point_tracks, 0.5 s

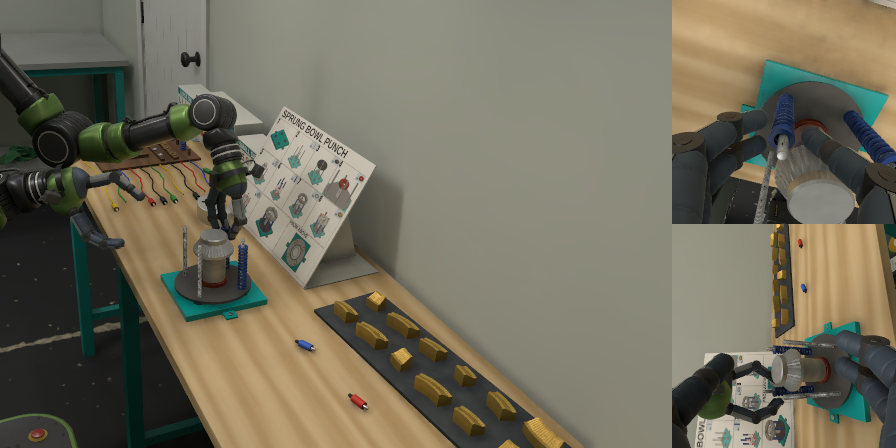R -384 -10 1275, 89 45 6, -45 89 11, 80, tips 0 -49 145, 12 48 146, -12 48 146. L -227 8 1442, -12 88 47, 63 43 -65, 27, tips 0 23 145, 12 -21 146, -12 -21 146. Base. Camera 783, 9 -89 -44
0: (64.8, 188.2, 1.267)
1: (136.3, 193.3, 1.269)
2: (113.6, 241.8, 1.280)
3: (0.000, -0.049, 0.145)
4: (0.012, 0.048, 0.146)
5: (-0.012, 0.048, 0.146)
10: (228.4, 174.1, 1.386)
11: (231.3, 231.8, 1.427)
12: (219.5, 221.9, 1.457)
13: (0.000, 0.023, 0.145)
14: (0.012, -0.021, 0.146)
15: (-0.012, -0.021, 0.146)
base: (0.000, 0.000, 0.000)

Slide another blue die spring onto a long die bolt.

0: (64.8, 188.2, 1.267)
1: (136.4, 193.3, 1.269)
2: (113.5, 241.9, 1.280)
10: (224.2, 145.3, 1.413)
11: (228.4, 202.9, 1.455)
12: (214.7, 192.9, 1.486)
13: (0.000, 0.025, 0.145)
14: (0.012, -0.024, 0.146)
15: (-0.012, -0.024, 0.147)
